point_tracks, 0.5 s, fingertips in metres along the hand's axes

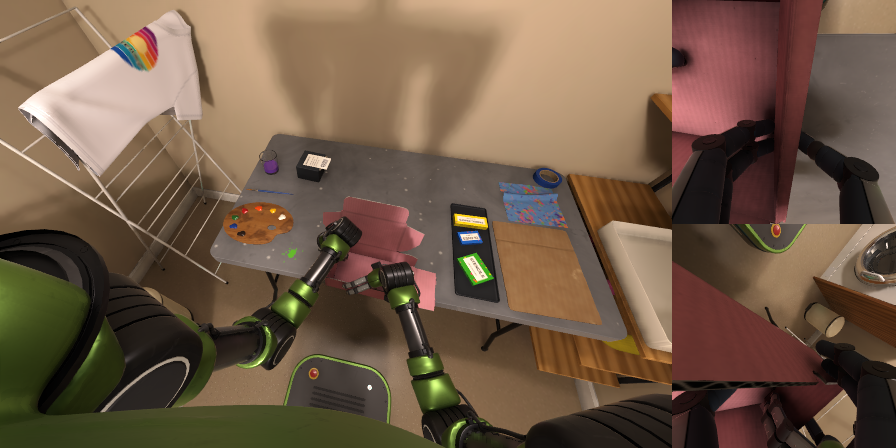R 72 209 888, -63 36 69, -67 20 -71, 65, tips 0 -37 143, 12 42 146, -12 48 146. L 0 117 961, 17 46 87, -95 -15 27, 17, tips 0 18 142, 12 -18 144, -12 -15 145. Base. Camera 1650, 0 -56 -83
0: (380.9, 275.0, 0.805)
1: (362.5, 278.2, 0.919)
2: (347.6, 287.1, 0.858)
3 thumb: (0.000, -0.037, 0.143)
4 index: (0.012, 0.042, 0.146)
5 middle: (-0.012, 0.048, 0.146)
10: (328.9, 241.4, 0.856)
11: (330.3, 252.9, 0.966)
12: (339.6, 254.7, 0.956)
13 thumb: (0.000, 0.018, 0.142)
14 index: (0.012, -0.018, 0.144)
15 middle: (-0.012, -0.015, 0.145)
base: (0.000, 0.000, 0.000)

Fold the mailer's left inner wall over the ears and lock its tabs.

0: (380.3, 277.5, 0.816)
1: (362.2, 281.3, 0.929)
2: (346.4, 290.1, 0.862)
3 thumb: (0.000, -0.046, 0.145)
4 index: (0.012, 0.043, 0.146)
5 middle: (-0.012, 0.043, 0.147)
10: (326.7, 241.2, 0.861)
11: (331.5, 253.4, 0.967)
12: (336.6, 254.4, 0.961)
13 thumb: (0.000, -0.001, 0.136)
14 index: (0.012, -0.010, 0.142)
15 middle: (-0.012, 0.004, 0.138)
